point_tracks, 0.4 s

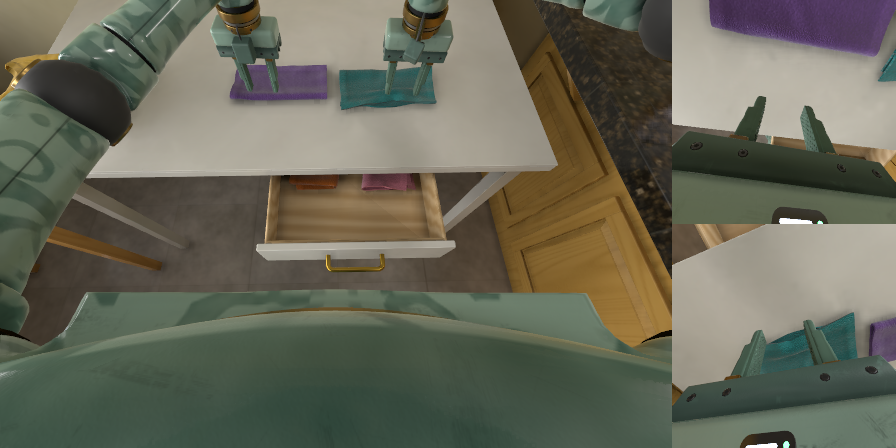R 144 -294 539, 0 35 94, -100 -6 2, 50. L -161 -306 548, 0 37 93, 100 5 -2, 46. Base. Head 0 69. Camera 1292, 0 -36 -93
0: (419.4, 25.6, 0.427)
1: (418.2, 87.1, 0.538)
2: (385.6, 85.7, 0.540)
10: (242.3, 21.9, 0.436)
11: (276.2, 83.8, 0.547)
12: (246.1, 82.6, 0.548)
base: (0.000, 0.000, 0.000)
head: (0.002, 1.200)

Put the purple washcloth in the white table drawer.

10: (242.4, 21.9, 0.437)
11: (276.3, 83.8, 0.547)
12: (246.2, 82.6, 0.549)
base: (0.014, 0.000, 0.000)
